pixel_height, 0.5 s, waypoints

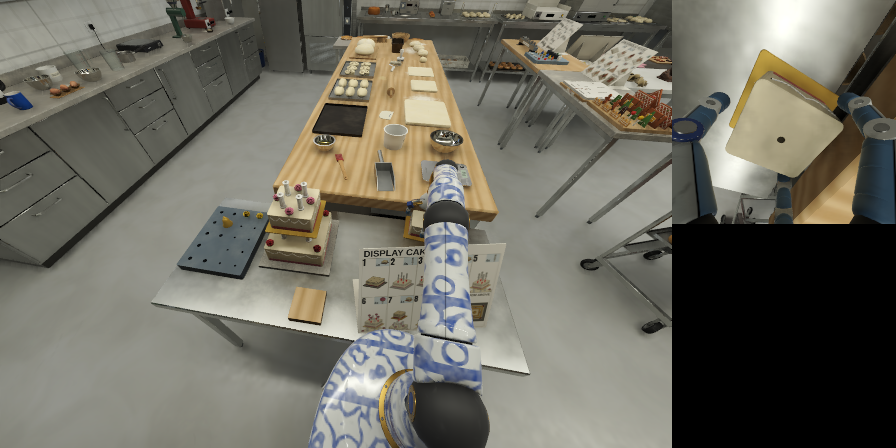R 360 716 628, 0 100 0, 28 0 96, 131, tips 0 -74 147, 63 37 147, -64 36 147. Base. Camera 800, 0 76 65, 100 0 0

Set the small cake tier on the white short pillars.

R422221081500500500463t500515500i480488500m519489500
